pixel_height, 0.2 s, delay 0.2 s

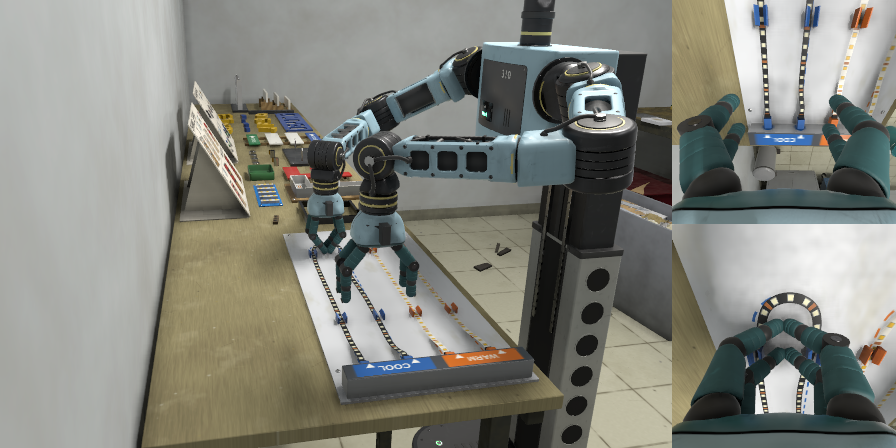R -20 527 1331, 0 100 0, 98 0 20, 0, tips 18 -7 130, 19 6 130, -19 7 131, -19 -6 131. L 70 426 893, 0 100 -1, 98 0 21, 93, tips 19 55 131, 19 -54 132, -19 -54 131, -19 55 132. Base. Camera 542, 0 33 94, 100 -1 0

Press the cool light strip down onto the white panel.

R323242012500500500500t500526483i500464470m500463470r500536470 L375286116500500500501t500500500i500500500m500500500r500500500 B500500500
